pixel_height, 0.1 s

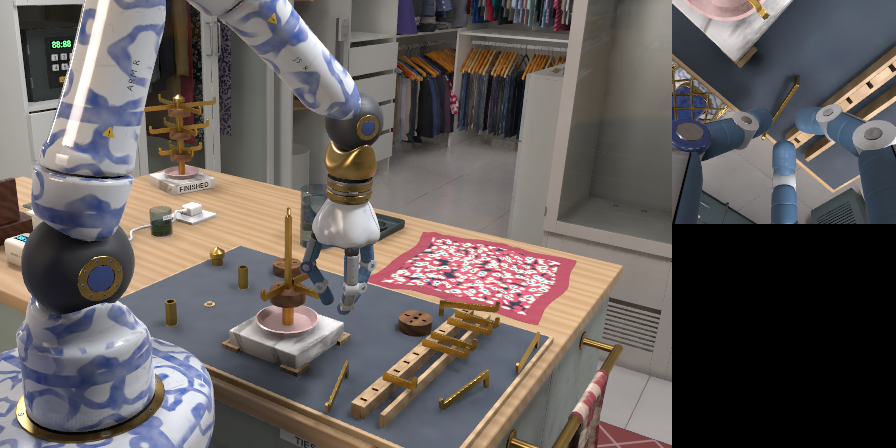R 20 428 897, -3 100 4, 95 4 -31, 20, tips 0 -18 146, 16 9 147, -15 9 146. Base. Camera 572, 1 34 94, 100 -3 0

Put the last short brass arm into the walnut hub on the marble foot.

R374322119500486499499t500500500i500500500m500500500 B500500500
